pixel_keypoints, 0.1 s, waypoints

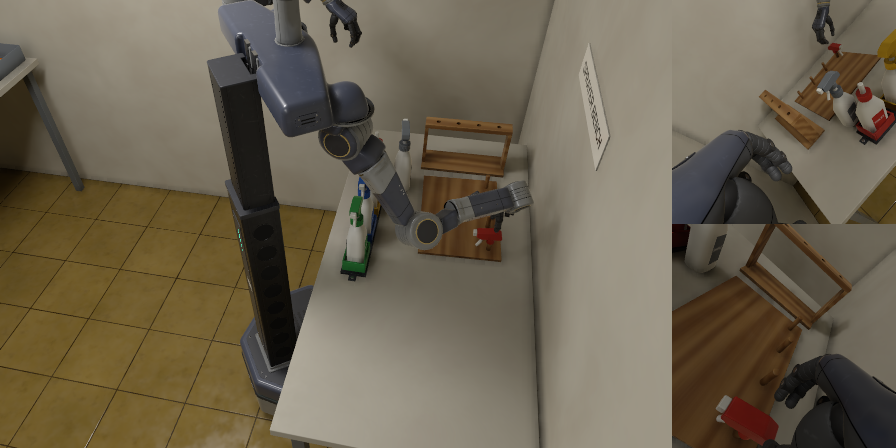R 483 -6 1681, 3 71 70, 16 -70 70, 39, tips 14 19 124, 23 73 125, 6 74 125, -10 40 66, -22 39 60. L 27 -636 1931, 2 70 71, -89 -31 33, 49, tips 15 -15 124, 23 -78 126, 6 -79 125, -10 -40 66, -22 -40 59. Base. Camera 1331, -3 -71 -71

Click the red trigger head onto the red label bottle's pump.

R661465519655517520654499516t500500500i500501500m500500500r500500500l500500499 L506175500497223501517229499t501500500i500500500m500501500r500500500l500500500
